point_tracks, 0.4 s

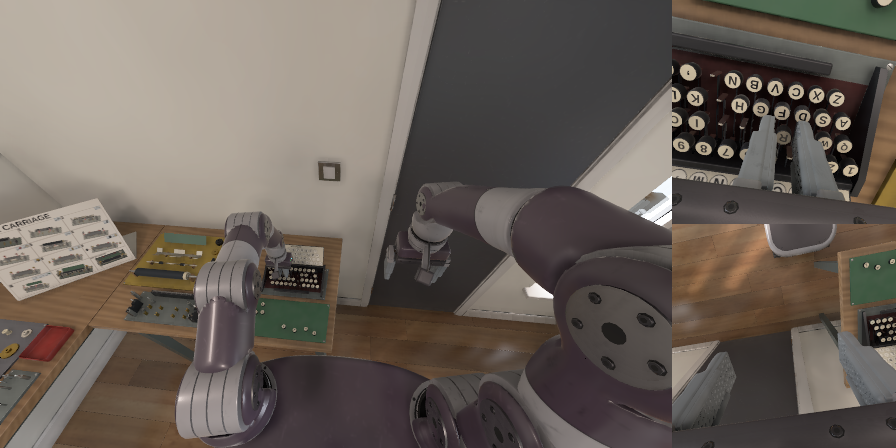R 172 115 554, 0 67 74, -100 -7 6, 94. L -220 205 993, 0 67 74, -100 -7 7, 19. Base. Camera 929, 0 -67 -74
0: (423.0, 240.5, 0.465)
1: (433.9, 274.3, 0.550)
2: (384.3, 270.5, 0.557)
10: (277.2, 255.5, 0.905)
11: (277.8, 271.5, 0.995)
12: (286.9, 272.3, 0.992)
base: (0.000, 0.000, 0.000)

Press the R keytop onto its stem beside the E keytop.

0: (423.0, 240.5, 0.465)
1: (433.9, 274.2, 0.550)
2: (384.3, 270.4, 0.557)
10: (276.8, 254.8, 0.901)
11: (277.5, 271.0, 0.991)
12: (286.7, 271.7, 0.989)
